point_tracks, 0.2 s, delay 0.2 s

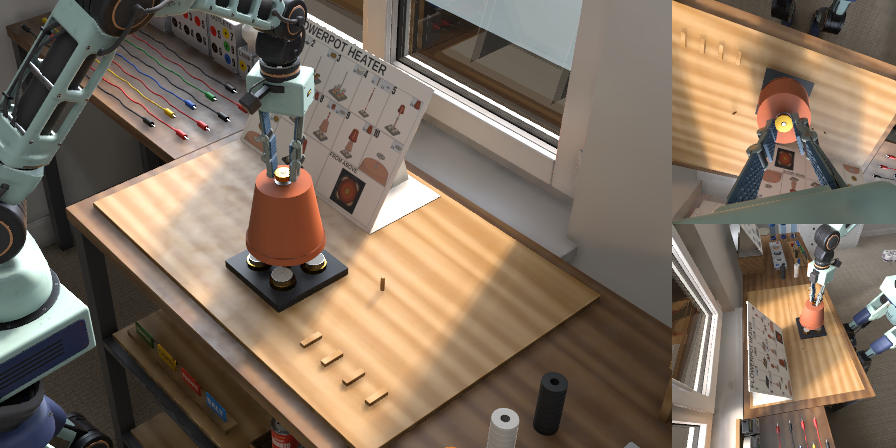R -89 -98 1685, -1 78 63, -95 -19 23, 27. Base. Camera 1217, 0 -78 -62
0: (280.3, 104.0, 1.610)
1: (295.5, 167.4, 1.680)
2: (269.1, 162.4, 1.691)
base: (0.000, 0.000, 0.000)

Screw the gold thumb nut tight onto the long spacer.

0: (280.3, 103.7, 1.611)
1: (298.5, 168.3, 1.678)
2: (266.2, 161.6, 1.693)
